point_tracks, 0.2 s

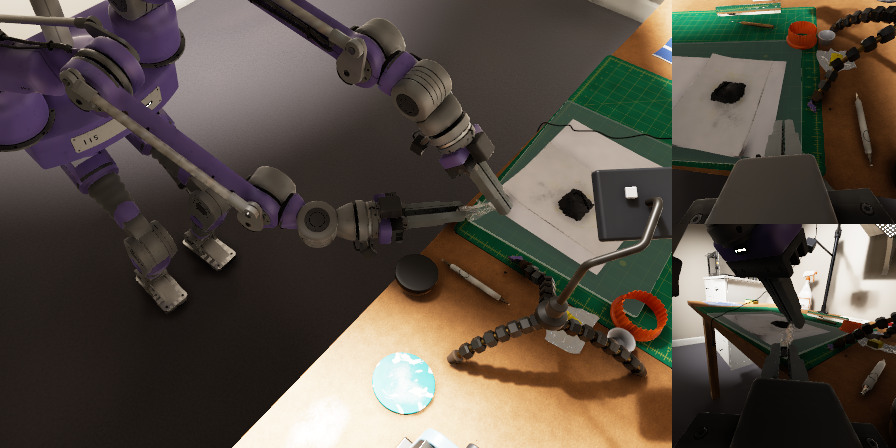R 205 -21 927, 99 -10 4, 10 80 -59, 10. L 276 -31 895, 62 71 33, -53 69 -50, 2. Camera 762, 0 -59 -81
0: (385.7, 217.3, 0.922)
1: (453.3, 203.7, 0.935)
2: (457.4, 217.5, 0.918)
10: (462.9, 149.1, 0.856)
11: (500.0, 208.6, 0.890)
12: (504.9, 199.8, 0.901)

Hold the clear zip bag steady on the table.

0: (385.2, 217.4, 0.922)
1: (453.4, 206.2, 0.933)
2: (456.1, 215.4, 0.921)
10: (460.7, 143.5, 0.855)
11: (500.0, 203.0, 0.885)
12: (504.9, 194.9, 0.894)
